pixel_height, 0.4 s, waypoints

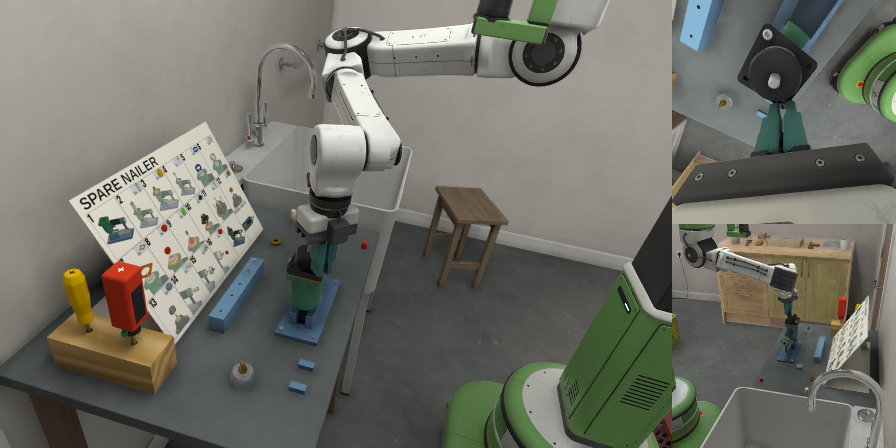R 28 469 617, 0 100 0, 86 0 51, 8. Base. Camera 657, 6 52 85, 99 -11 0

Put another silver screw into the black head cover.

R320268180500500500492 B500500500
